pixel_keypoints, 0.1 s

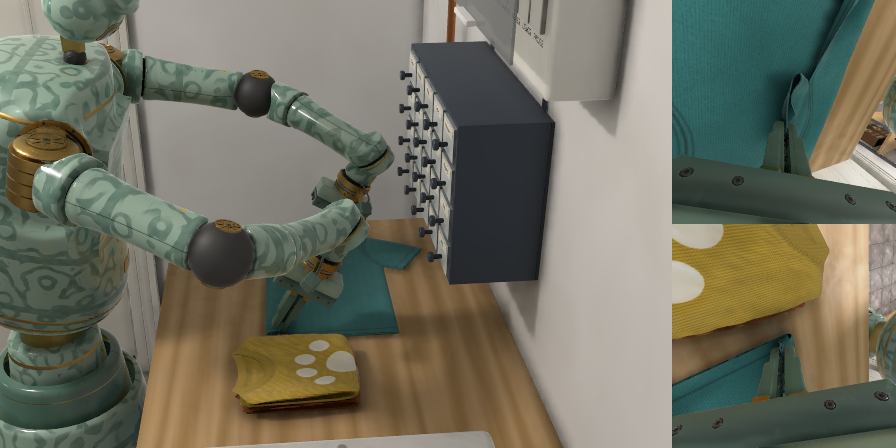R -94 168 1537, -50 79 36, -87 -42 -28, 4. L -35 32 1775, -49 79 38, -87 -40 -28, 3. Base. Camera 1631, -1 -89 -46

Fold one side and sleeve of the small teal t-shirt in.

R478564500452648501438638500 L509452500475521501482526500 B500500500
